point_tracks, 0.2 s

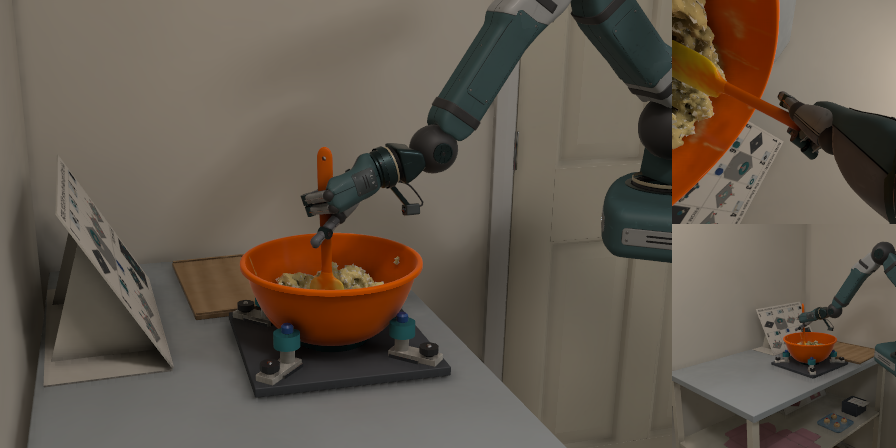R -64 -25 1371, -89 22 41, -34 29 -90, 0, tips 65 96 79, 23 46 56, 5 45 54. Base. Camera 606, 0 -96 -28
0: (363.1, 188.6, 1.323)
1: (295.8, 205.2, 1.380)
2: (290.9, 208.7, 1.362)
3: (0.065, 0.096, 0.079)
4: (0.023, 0.046, 0.056)
5: (0.005, 0.045, 0.054)
base: (0.000, 0.000, 0.000)

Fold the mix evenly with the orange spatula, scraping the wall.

0: (371.2, 193.9, 1.281)
1: (298.3, 209.5, 1.330)
2: (294.4, 214.2, 1.312)
3: (0.065, 0.096, 0.080)
4: (0.023, 0.049, 0.055)
5: (0.005, 0.048, 0.052)
base: (0.000, 0.000, -0.001)
